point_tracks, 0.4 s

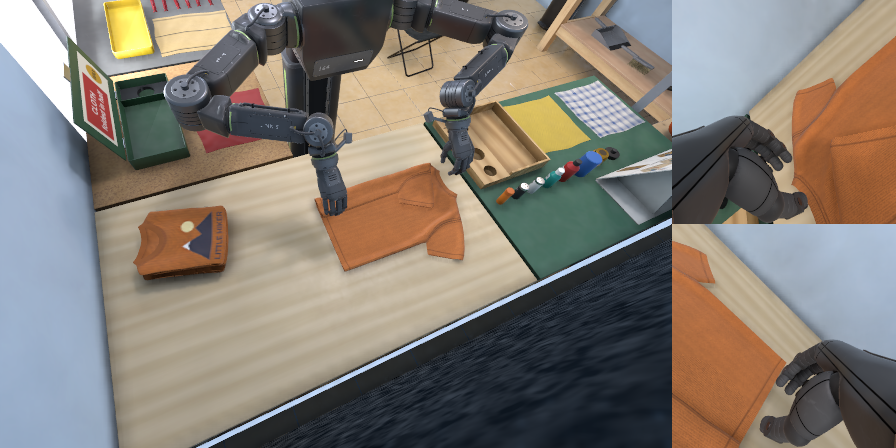R -3 -57 836, -8 48 87, 41 81 -41, 32, tips 13 17 104, 17 61 105, 3 62 105, -11 62 102, -23 64 91. L 330 -172 931, -8 47 88, -41 -82 40, 33, tips 12 -17 104, 17 -62 106, 3 -62 105, -10 -62 103, -23 -64 91. Base. Camera 819, 8 -47 -88
0: (338.2, 173.9, 0.731)
1: (330.0, 194.0, 0.847)
2: (338.2, 209.5, 0.825)
3: (0.013, 0.017, 0.104)
4: (0.017, 0.061, 0.105)
5: (0.003, 0.062, 0.105)
6: (-0.011, 0.062, 0.102)
7: (-0.023, 0.064, 0.091)
10: (464.8, 136.0, 0.826)
11: (441.8, 158.4, 0.942)
12: (451.7, 171.7, 0.921)
13: (0.012, -0.017, 0.104)
14: (0.017, -0.062, 0.106)
15: (0.003, -0.062, 0.105)
16: (-0.010, -0.062, 0.103)
17: (-0.023, -0.064, 0.091)
base: (0.000, 0.000, 0.000)

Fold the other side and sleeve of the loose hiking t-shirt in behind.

0: (343.1, 191.2, 0.733)
1: (334.3, 208.9, 0.849)
2: (342.6, 224.9, 0.827)
6: (-0.010, 0.061, 0.102)
10: (468.3, 158.3, 0.817)
11: (444.8, 178.2, 0.933)
12: (454.8, 192.0, 0.911)
14: (0.018, -0.062, 0.106)
